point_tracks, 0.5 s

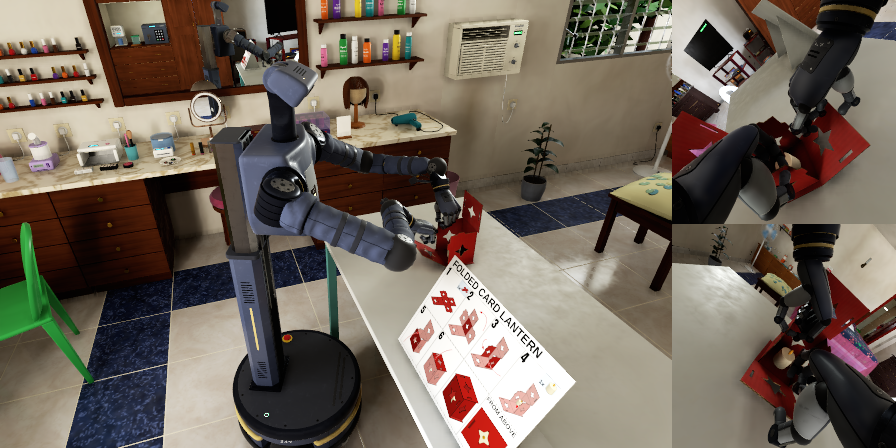R 306 76 1486, 18 82 55, 93 -32 17, 28, tips 15 17 107, 17 76 107, 6 44 75, -10 40 66, -22 39 60. L 386 16 1526, 4 86 51, -28 -48 83, 0, tips 17 -34 107, 20 -47 106, 7 -45 62, -10 -43 56, -22 -42 51. Base. Camera 917, -3 -86 -52
0: (419.2, 216.6, 1.420)
1: (415.3, 246.7, 1.482)
2: (427.6, 242.2, 1.491)
3: (0.015, 0.017, 0.107)
4: (0.017, 0.076, 0.107)
5: (0.006, 0.044, 0.075)
6: (-0.010, 0.040, 0.066)
7: (-0.022, 0.039, 0.060)
10: (444.4, 198.2, 1.465)
11: (439.9, 226.1, 1.534)
12: (442.6, 228.8, 1.518)
13: (0.017, -0.034, 0.107)
14: (0.020, -0.047, 0.106)
15: (0.007, -0.045, 0.062)
16: (-0.010, -0.043, 0.056)
17: (-0.022, -0.042, 0.051)
base: (0.000, 0.000, 0.000)

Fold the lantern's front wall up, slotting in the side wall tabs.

0: (416.7, 213.1, 1.406)
1: (423.9, 239.9, 1.475)
2: (434.7, 232.4, 1.474)
3: (0.016, 0.019, 0.106)
5: (0.006, 0.044, 0.074)
7: (-0.021, 0.039, 0.060)
10: (444.2, 199.6, 1.467)
11: (439.5, 227.4, 1.537)
12: (442.2, 230.1, 1.520)
13: (0.019, -0.049, 0.100)
14: (0.026, -0.027, 0.082)
15: (0.006, -0.044, 0.064)
